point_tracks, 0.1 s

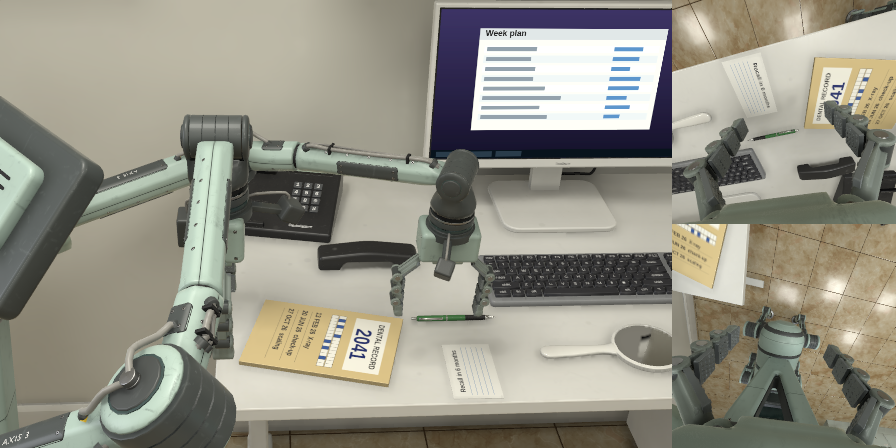R -131 116 1126, -3 85 53, 7 53 -84, 116. L 153 129 1436, -5 79 61, -100 -1 -7, 108. Camera 971, 3 -85 -53
0: (220.3, 236.0, 1.062)
1: (225.7, 287.4, 1.184)
2: (222.4, 358.7, 1.069)
10: (445.9, 246.4, 1.363)
11: (394.4, 308.4, 1.431)
12: (478.5, 308.5, 1.440)

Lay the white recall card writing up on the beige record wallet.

0: (219.2, 249.3, 1.040)
1: (224.5, 300.6, 1.161)
2: (220.9, 374.7, 1.046)
10: (469.0, 273.0, 1.362)
11: (424.0, 329.3, 1.439)
12: (492.7, 328.6, 1.446)
